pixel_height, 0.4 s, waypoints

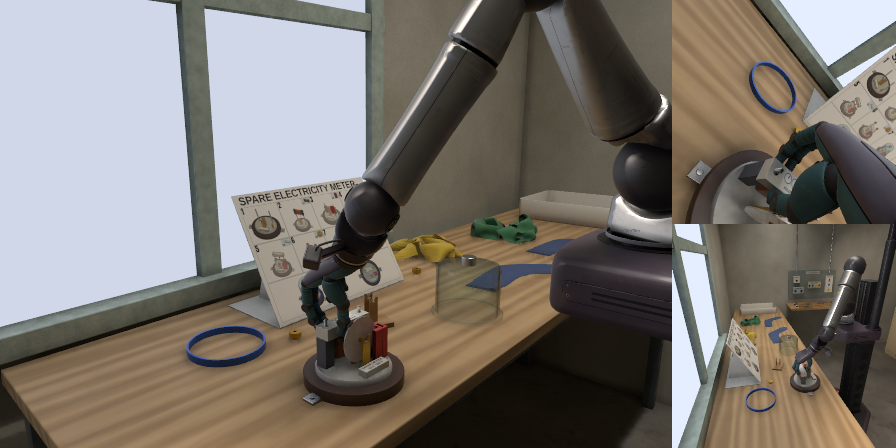R -14 342 778, 15 98 9, -72 4 69, 28, tips 15 25 124, 24 68 125, 6 67 126, -10 43 56, -22 42 51. Base. Camera 439, 0 21 98, 100 2 0

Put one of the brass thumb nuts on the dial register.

R330324097500500500506t500497500i500503500m500503500r500498504l500499503 B500500500
